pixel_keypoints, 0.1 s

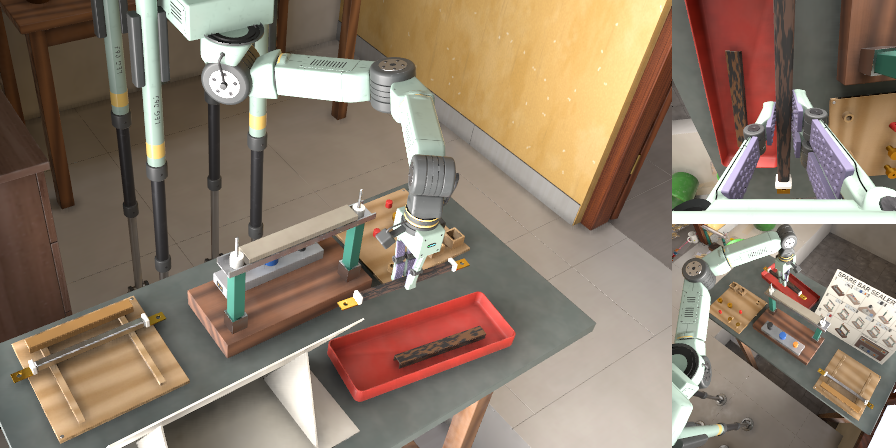R 135 98 1445, -10 73 68, -48 -63 61, 15. Base. Camera 1166, 10 -74 -67

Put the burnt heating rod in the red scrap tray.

R596540513588615513580599511 B500500500
